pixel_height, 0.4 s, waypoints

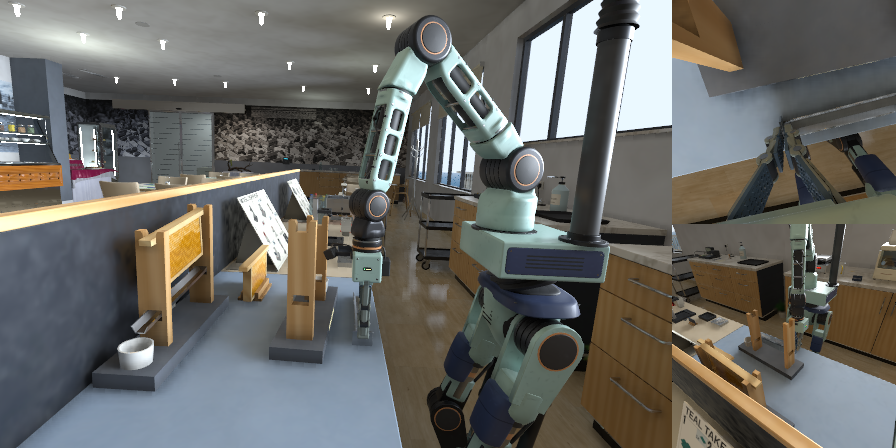R 76 367 774, 1 100 0, 3 0 100, 3. Base. Camera 408, 1 17 99, 100 -4 0

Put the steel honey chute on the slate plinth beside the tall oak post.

R363318067500500500497 B500500500
